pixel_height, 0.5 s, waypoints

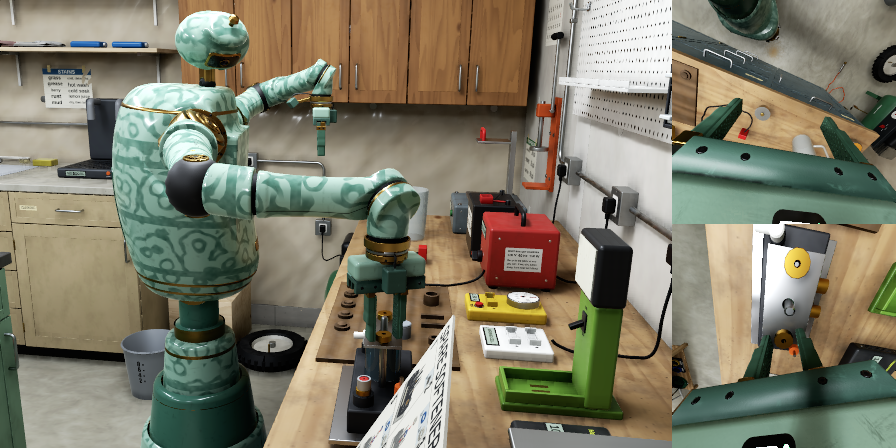R 80 398 908, 0 100 0, 96 0 28, 33. L -41 232 1830, 0 100 0, -4 0 100, 110. Base. Camera 542, 0 24 97, 100 -1 0

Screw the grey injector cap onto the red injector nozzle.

R383323156500501500500 L320148310 B500500500
